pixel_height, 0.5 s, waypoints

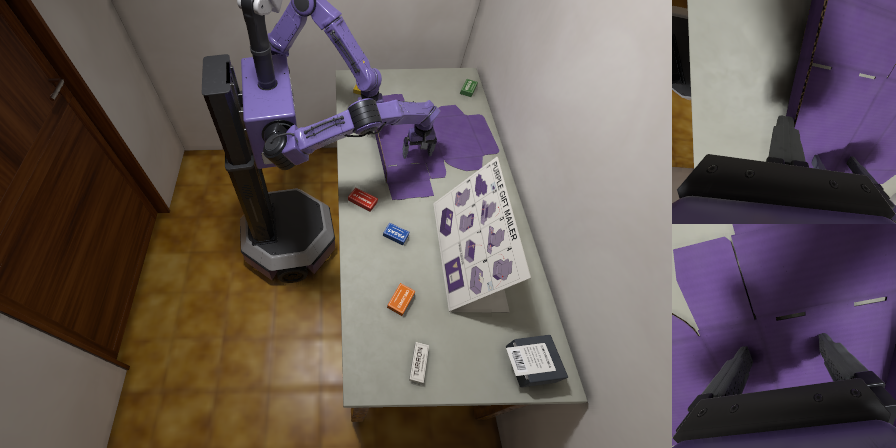R 318 1178 1085, 0 100 0, -99 0 -11, 94. L 137 1115 1195, 13 99 -1, 98 -13 12, 0. Base. Camera 1193, -1 85 53, 100 1 0

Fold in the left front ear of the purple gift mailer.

R415155000500499500501 L356112063501500507515 B500500500
